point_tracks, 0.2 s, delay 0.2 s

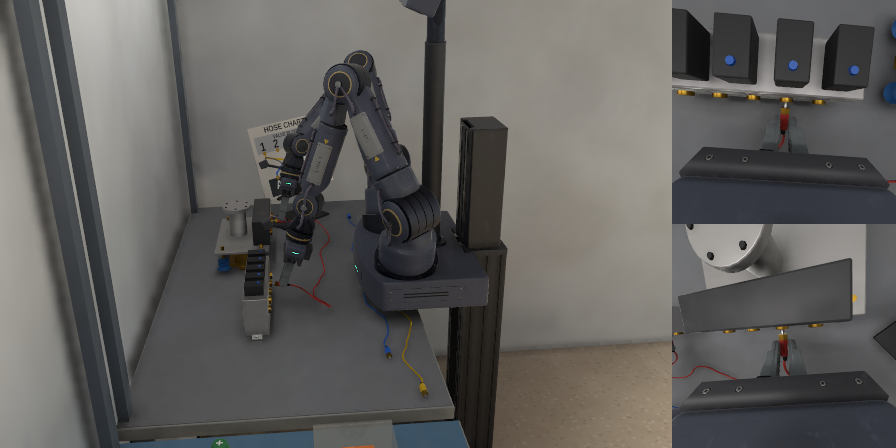R -166 -23 2076, -22 97 11, -6 -12 99, 11. L -136 147 1778, -30 89 34, -6 -37 93, 11. Base. Camera 1715, -3 -93 -38
0: (288.8, 177.1, 2.063)
1: (280.5, 216.0, 2.061)
2: (280.8, 214.9, 2.091)
10: (296.1, 238.6, 1.737)
11: (283.1, 276.4, 1.792)
12: (283.0, 281.6, 1.764)
base: (0.000, 0.000, 0.000)

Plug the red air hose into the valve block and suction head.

0: (284.4, 176.6, 2.062)
1: (275.7, 215.2, 2.065)
2: (275.9, 214.5, 2.085)
10: (290.5, 238.4, 1.737)
11: (277.2, 276.9, 1.786)
12: (277.0, 280.4, 1.768)
